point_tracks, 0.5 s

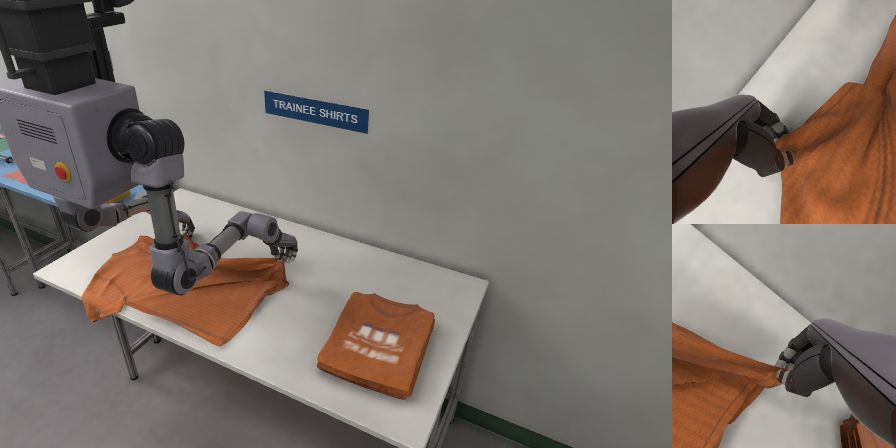R -190 121 1645, -2 85 53, 46 -47 76, 0, tips 14 45 121, 21 58 125, 5 59 125, -11 53 122, -30 54 109. L -609 55 1928, -2 84 54, -80 31 -51, 9, tips 15 -37 123, 22 -61 125, 5 -61 125, -12 -61 122, -31 -61 109. Base. Camera 1900, 2 -85 -53
0: (277.8, 229.0, 1.581)
1: (277.8, 259.9, 1.637)
2: (281.0, 256.8, 1.652)
3: (0.014, 0.045, 0.121)
4: (0.021, 0.058, 0.125)
5: (0.005, 0.059, 0.125)
6: (-0.011, 0.053, 0.122)
7: (-0.030, 0.054, 0.109)
10: (178.6, 211.1, 1.864)
11: (179.9, 237.9, 1.921)
12: (186.8, 235.6, 1.936)
13: (0.015, -0.037, 0.123)
14: (0.022, -0.061, 0.125)
15: (0.005, -0.061, 0.125)
16: (-0.012, -0.061, 0.122)
17: (-0.031, -0.061, 0.109)
base: (0.000, 0.000, 0.000)

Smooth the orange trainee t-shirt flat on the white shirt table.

0: (277.9, 229.0, 1.580)
1: (278.0, 259.9, 1.636)
2: (281.2, 256.8, 1.652)
3: (0.019, 0.067, 0.111)
4: (0.020, 0.043, 0.119)
5: (0.005, 0.050, 0.122)
6: (-0.012, 0.054, 0.122)
10: (178.6, 212.3, 1.865)
11: (181.0, 238.6, 1.924)
12: (185.8, 237.0, 1.934)
13: (0.019, -0.065, 0.111)
14: (0.020, -0.045, 0.119)
15: (0.005, -0.052, 0.121)
16: (-0.012, -0.054, 0.122)
17: (-0.030, -0.055, 0.109)
